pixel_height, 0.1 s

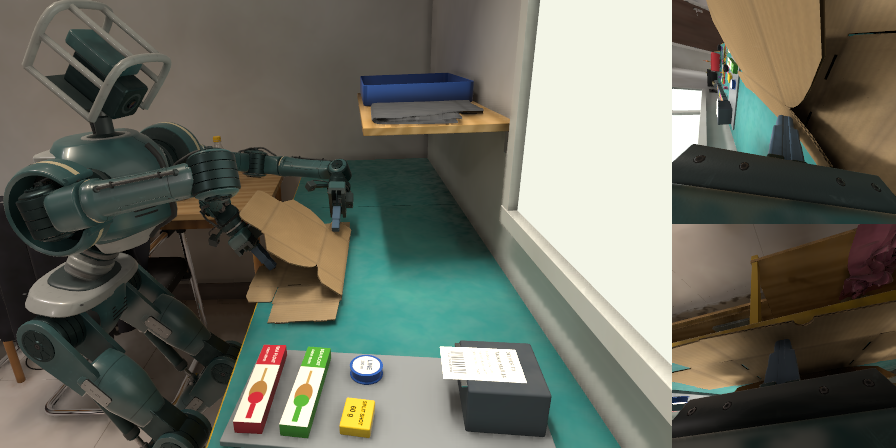R -187 521 1074, 58 81 -3, 4 0 100, 0. L -19 479 1211, -8 53 -85, 2 85 53, 0. Base. Camera 539, -1 36 93, 100 4 0

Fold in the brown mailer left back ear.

R271266009500500501500 L334227057500501502500
